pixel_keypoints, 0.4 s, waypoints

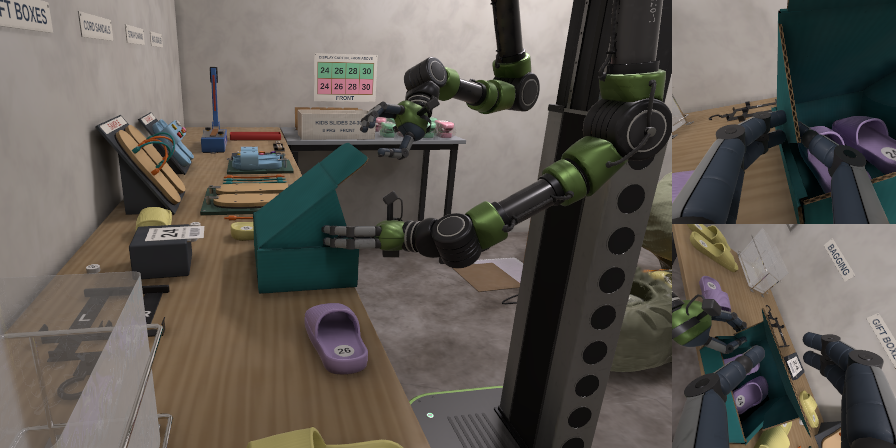R 83 -175 968, -70 44 -57, -48 -87 -9, 42, tips 0 -30 145, 12 29 146, -12 29 147. L -11 21 906, -100 -1 -1, 0 -11 99, 2, tips 0 14 145, 12 -5 146, -12 -4 144. Base. Camera 428, 2 -95 -33

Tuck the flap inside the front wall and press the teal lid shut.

R570316433534373447523323428t500500500i500500500m500500500 L556515500493515497493516503t500495498i500511495m500500499 B500500500
